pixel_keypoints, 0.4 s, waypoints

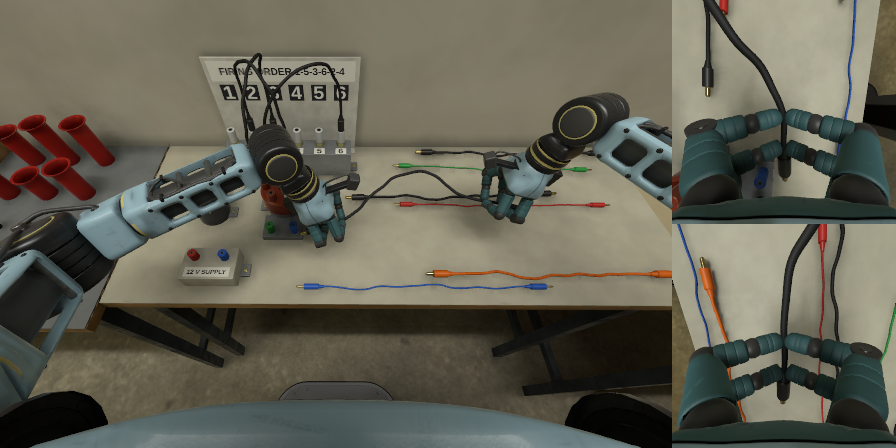R 312 -35 596, -22 51 83, 9 -84 54, 0, tips 19 -8 109, 19 8 109, -19 9 109, -19 -9 109. L 1 5 590, 40 47 79, 7 84 -54, 1, tips 19 8 109, 19 -9 109, -19 -9 109, -19 9 109. Base. Head 0 57. Camera 571, 0 -54 -84

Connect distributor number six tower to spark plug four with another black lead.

R636372500583421502585414495t500509493i500487489m500487489r500513489 L442468464495488456492479450t500490492i500515488m500515488r500485488 B500500500 E499500
